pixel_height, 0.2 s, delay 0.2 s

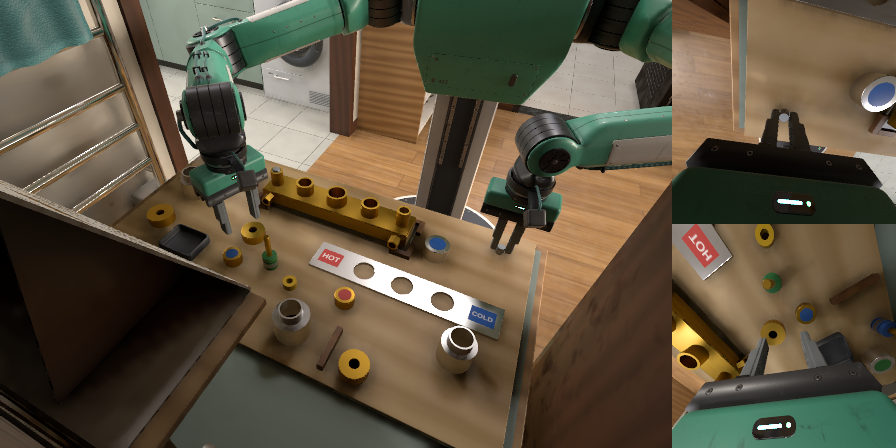R -165 484 508, 2 100 -1, -74 1 -67, 48. L 308 525 489, 0 100 -1, -90 1 44, 15. Camera 560, 1 70 72, 100 -1 0

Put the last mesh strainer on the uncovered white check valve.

R227243057499413502500 L502243034500500500493
